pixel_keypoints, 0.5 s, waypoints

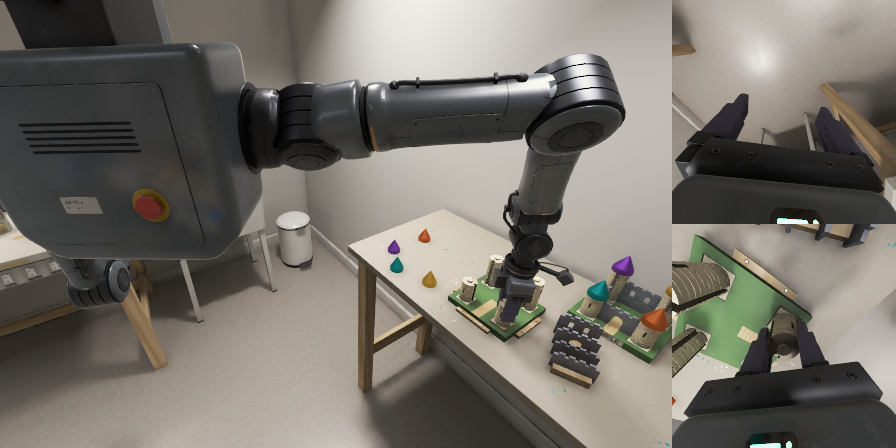R 419 212 778, 3 86 51, -23 50 -83, 37. L -597 115 1103, 3 86 51, -100 0 6, 94. Base. Camera 1515, -3 -86 -51

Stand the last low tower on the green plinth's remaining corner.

R679573505663613517671649491 L318504500 B500500500
